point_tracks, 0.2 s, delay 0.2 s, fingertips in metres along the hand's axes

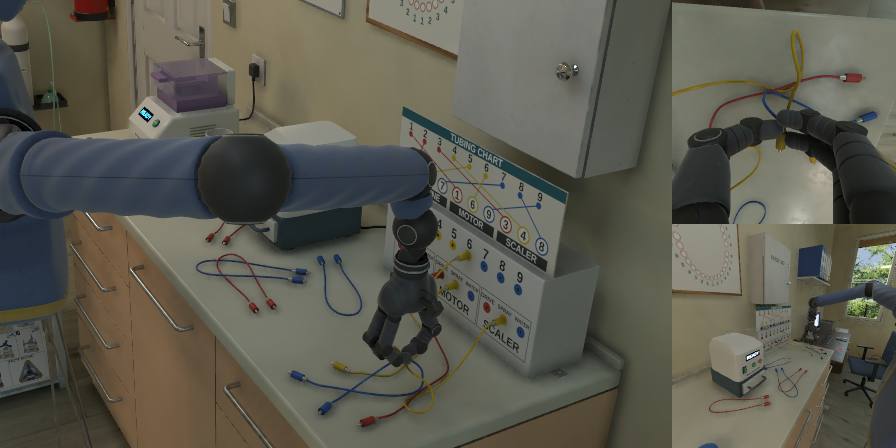R 119 242 1674, -6 90 43, -86 18 -48, 0, tips 0 -13 160, 15 1 159, -15 12 162. Base. Camera 1909, 5 -90 -44
0: (406.5, 299.5, 1.622)
1: (405.1, 355.4, 1.679)
2: (396.0, 358.2, 1.669)
3 thumb: (0.000, -0.013, 0.160)
4 index: (0.015, 0.001, 0.159)
5 middle: (-0.015, 0.012, 0.162)
base: (0.000, 0.000, 0.000)

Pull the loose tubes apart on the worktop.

0: (412.6, 313.7, 1.648)
1: (411.5, 367.8, 1.706)
2: (402.8, 370.9, 1.696)
3 thumb: (0.000, 0.003, 0.149)
4 index: (0.015, -0.008, 0.153)
5 middle: (-0.015, -0.003, 0.153)
